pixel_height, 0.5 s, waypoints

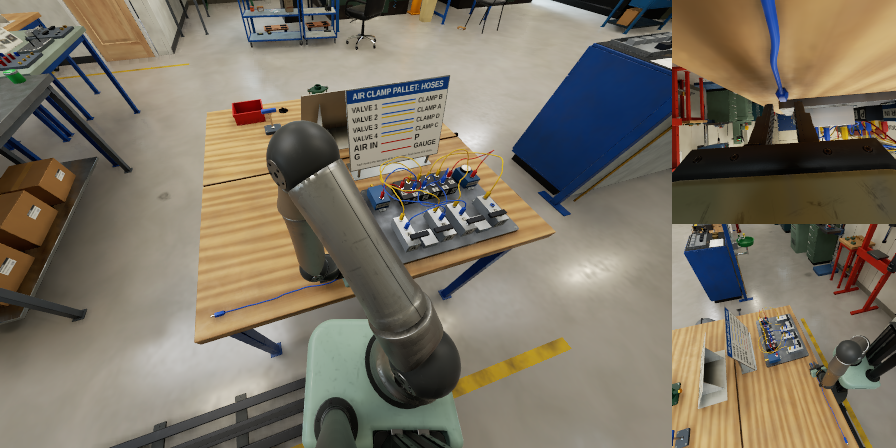R 119 685 308, 81 53 25, -29 0 96, 24. Base. Head 0 55. Camera 715, 0 82 58, 100 0 0

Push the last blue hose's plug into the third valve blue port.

R371268014500501500500 B500500500
